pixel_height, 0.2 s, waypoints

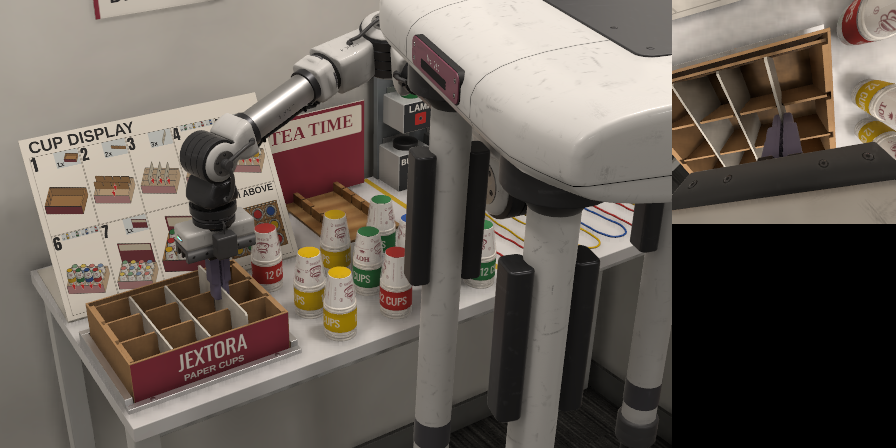R -191 788 1279, 0 100 0, 86 0 52, 2. Base. Camera 869, -1 47 88, 100 1 0

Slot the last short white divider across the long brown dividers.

R220299064500500500498 B500500500
